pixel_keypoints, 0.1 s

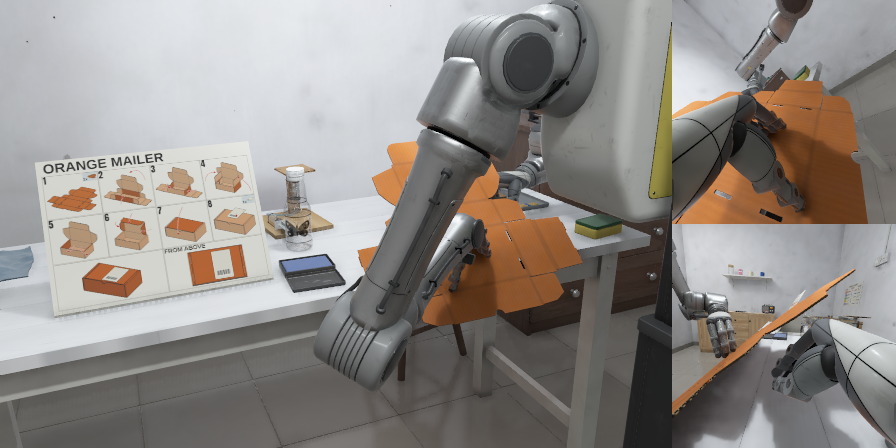R 382 -24 1448, -31 87 -38, -90 -40 -18, 0, tips 17 40 134, 25 55 136, 6 55 136, -11 56 132. L 278 90 1249, 22 72 66, -62 63 -48, 100, tips 9 8 133, 24 -105 137, 6 -110 135, -11 -111 131. Base. Camera 1263, -3 -95 -32

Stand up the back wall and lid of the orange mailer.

R649425488643492488633485487t501505500i500500500m500500500r500500500 L627503502617594502646537501t500500500i500495498m500500500r500500500 B500500500
